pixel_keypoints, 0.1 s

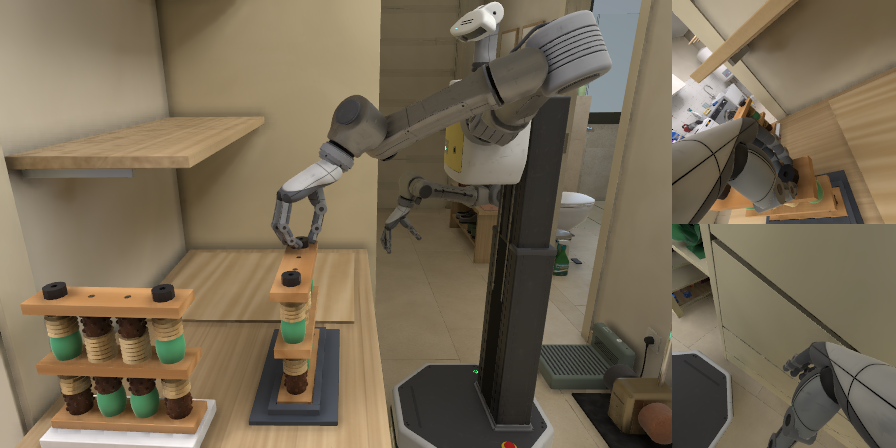R 256 75 1711, 39 88 29, -92 37 12, 104, tips 9 -10 133, 25 112 135, 7 113 135, -11 113 131. L -63 25 836, 2 95 30, 94 -12 31, 21, tips 16 -33 134, 25 -70 136, 6 -69 135, -11 -65 131. Base. Camera 1400, -1 -95 -31

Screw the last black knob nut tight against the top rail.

R555486500i500500500m500500500r500500500 L463424499473519492459519508t501480493i498515495m500506498r500502500 B500500500
